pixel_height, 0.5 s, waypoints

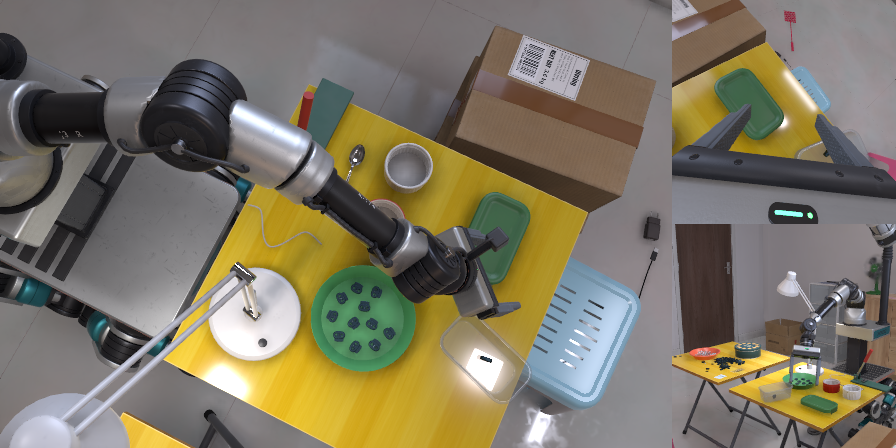R 275 1017 116, 57 82 8, 31 -13 -94, 111. Camera 1126, 0 98 19, 100 0 0

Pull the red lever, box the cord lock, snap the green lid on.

R498244091512455490517
